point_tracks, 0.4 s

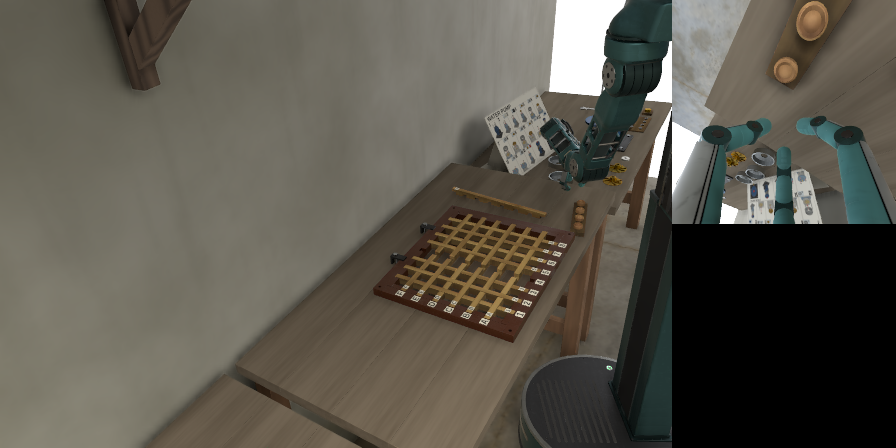R 835 -145 1951, 25 68 69, -90 -11 43, 36, tips 0 -26 152, 23 13 153, -23 13 152. Base. Camera 1072, -12 -84 -52
0: (573.6, 155.8, 1.868)
1: (580.5, 182.3, 1.939)
2: (563.4, 181.1, 1.963)
3: (0.000, -0.026, 0.152)
4: (0.023, 0.013, 0.153)
5: (-0.023, 0.013, 0.152)
base: (0.000, 0.000, 0.000)

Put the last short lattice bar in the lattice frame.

0: (547.6, 155.6, 1.885)
1: (551.3, 182.2, 1.963)
2: (535.5, 184.4, 1.966)
5: (-0.023, 0.013, 0.153)
base: (0.000, 0.000, -0.001)
